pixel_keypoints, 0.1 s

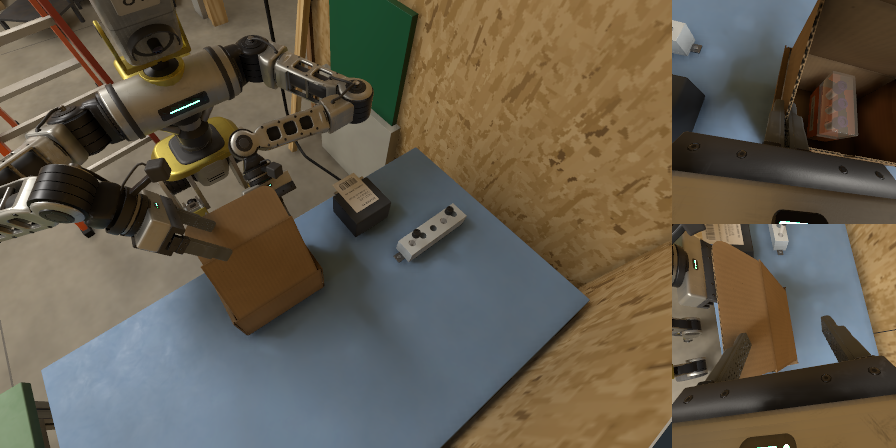R -208 25 559, 66 30 69, 54 46 -71, 89. L -110 8 759, 44 86 25, -82 50 -27, 2. Base. Camera 1656, -1 -50 -86

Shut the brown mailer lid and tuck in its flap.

R316503557374502554394556572 L427435498450506501455501498 B500500500
